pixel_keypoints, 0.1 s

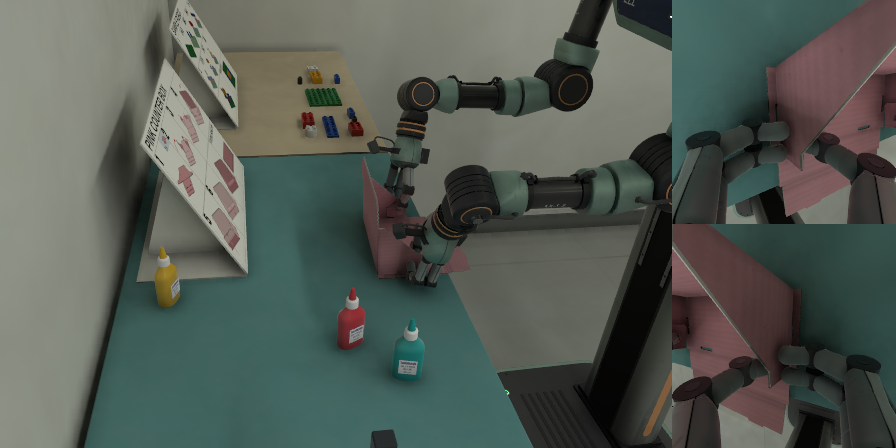R 124 -31 1278, -18 98 9, -19 -12 97, 3, tips 0 -16 132, 12 3 127, -12 5 130. L 140 78 1116, -26 52 82, 1 -84 54, 3, tips 0 16 131, 12 -4 127, -12 -4 128. Base. Camera 1525, 3 -85 -53

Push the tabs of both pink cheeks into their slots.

R570391500560478502557476497t500521484i500489495m500485490 L603515501576558500577571503t500479485i500509496m500512493 B500500500
